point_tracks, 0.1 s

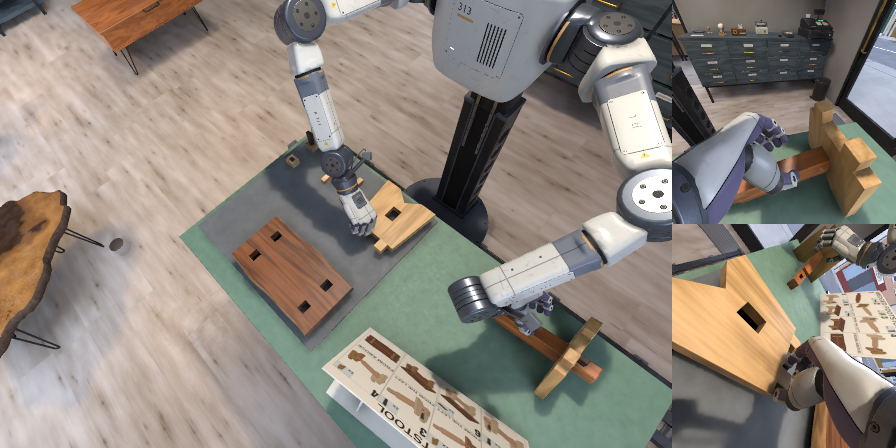R 68 13 1007, -9 61 78, 70 60 -39, 13, tips 15 28 125, 15 68 126, 6 43 74, -10 40 66, -21 39 59. L 442 212 764, 54 71 45, -68 69 -26, 45, tips 15 -17 124, 21 -77 125, 4 -77 125, -13 -77 122, -28 -79 110. Base. Camera 946, -10 -46 -88
0: (365.3, 199.8, 0.913)
1: (354.5, 223.9, 1.013)
2: (362.7, 230.9, 1.000)
3: (0.015, 0.028, 0.125)
4: (0.015, 0.068, 0.126)
5: (0.006, 0.043, 0.074)
6: (-0.010, 0.040, 0.066)
7: (-0.021, 0.039, 0.059)
10: (519.3, 285.5, 0.710)
11: (527.8, 330.8, 0.756)
12: (543.6, 308.3, 0.773)
13: (0.015, -0.017, 0.124)
14: (0.021, -0.077, 0.125)
15: (0.004, -0.077, 0.125)
16: (-0.013, -0.077, 0.122)
17: (-0.028, -0.079, 0.110)
base: (0.000, 0.000, 0.000)

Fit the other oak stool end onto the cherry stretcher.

0: (365.3, 199.9, 0.913)
1: (356.1, 225.3, 1.011)
2: (361.1, 229.5, 1.003)
3: (0.017, 0.051, 0.117)
4: (0.019, 0.045, 0.118)
5: (0.006, 0.043, 0.072)
6: (-0.010, 0.040, 0.064)
7: (-0.021, 0.039, 0.057)
10: (516.7, 290.2, 0.696)
11: (529.0, 330.5, 0.750)
12: (537.6, 303.8, 0.773)
13: (0.015, -0.016, 0.124)
15: (0.004, -0.078, 0.125)
16: (-0.013, -0.076, 0.122)
17: (-0.028, -0.079, 0.109)
